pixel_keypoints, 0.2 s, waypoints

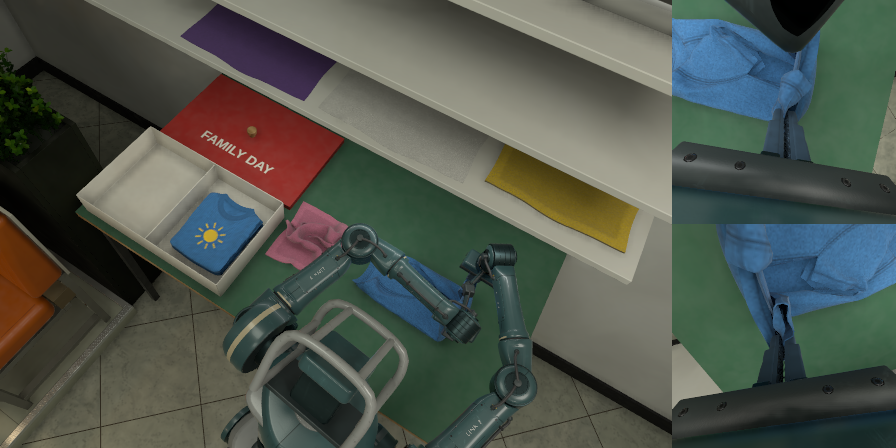R 379 152 1396, -7 35 93, -84 -53 14, 4. L 308 252 1336, 11 10 99, 84 53 -15, 4. Base. Camera 1420, 5 -49 -87

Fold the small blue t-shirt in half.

R649561500637581501631577500 L619645500616641501611637500 B483563501
